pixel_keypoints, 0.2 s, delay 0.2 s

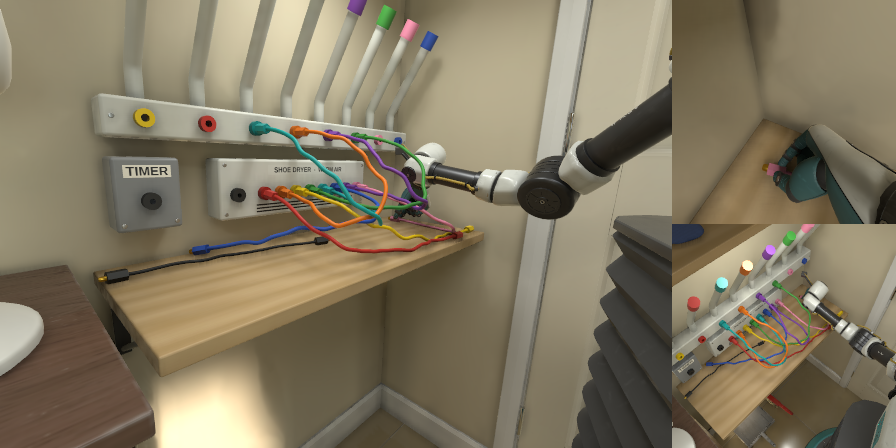R 197 -25 1018, -54 77 33, 59 7 80, 0, tips 16 38 123, 16 60 125, 7 45 63, -10 43 56, -22 42 51. Base. Camera 979, 3 -98 -20

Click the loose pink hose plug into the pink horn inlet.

R588437472564484482567484482t502515494i503484494m500501499r500500500l500500499 B500500500
